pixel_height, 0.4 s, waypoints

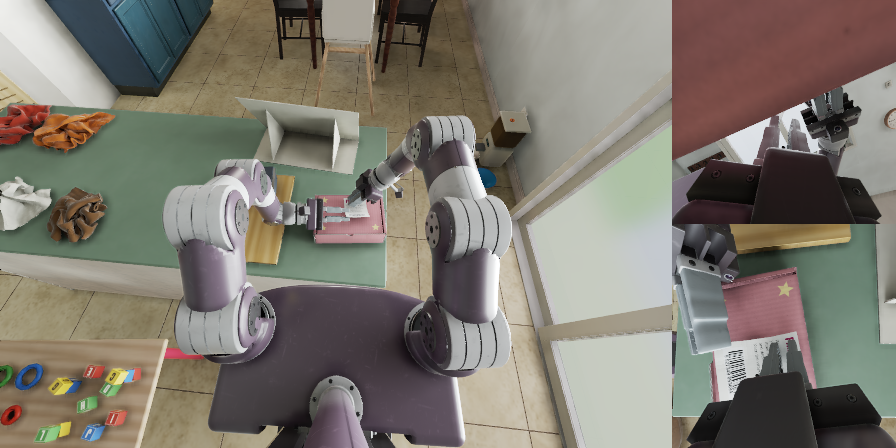R 57 750 489, -54 84 0, -2 -1 100, 13. L 30 716 415, 99 14 6, 3 -58 81, 16. Base. Head 3 62. Camera 841, 0 88 47, 100 0 0

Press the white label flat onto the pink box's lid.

R352201085499500499501 L322210151500500500500 B500500500
